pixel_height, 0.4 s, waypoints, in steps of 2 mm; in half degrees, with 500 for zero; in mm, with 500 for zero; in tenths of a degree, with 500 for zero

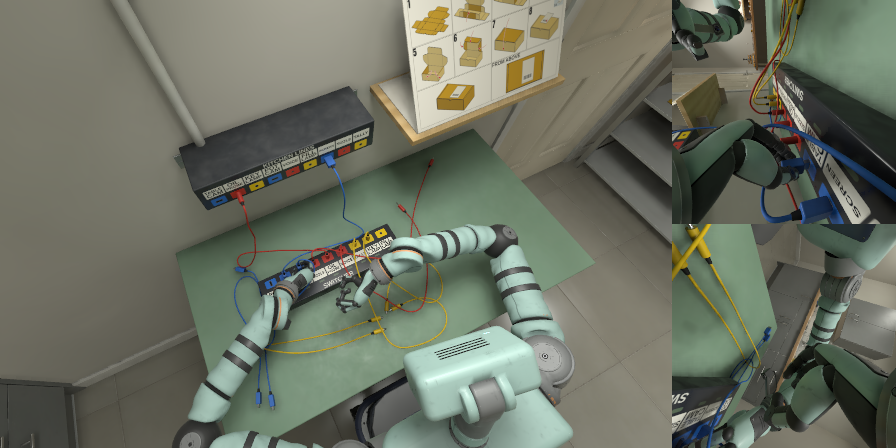R -24 839 246, -83 51 21, -24 0 -97, 13, tips 14 21 91, 14 58 92, 5 36 62. L -135 924 342, -27 71 65, -87 11 -48, 7, tips 10 -30 105, 18 -48 106, 4 -50 106. Base. Camera 1806, -3 88 47, 100 3 0

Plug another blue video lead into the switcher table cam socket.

R337292484500500500501t500500500i500500500m500500499 L299269439500500500493t504475489i498517492m500509496 B500500500
